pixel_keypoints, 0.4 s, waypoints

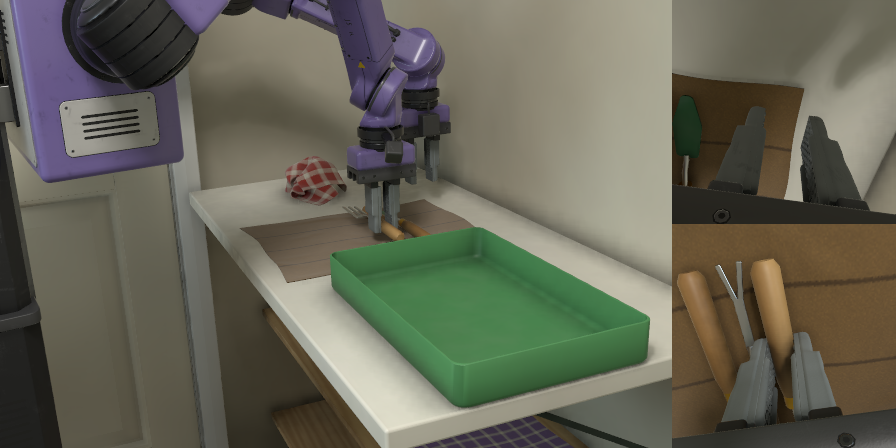R 73 -2 1279, 5 95 31, -94 15 -32, 17. L 151 -87 1451, 5 95 31, 94 -16 32, 30. Base. Camera 426, -5 -95 -31

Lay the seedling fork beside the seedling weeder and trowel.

R543398503561506505531513501 L582325500596423500571428500 B500500500
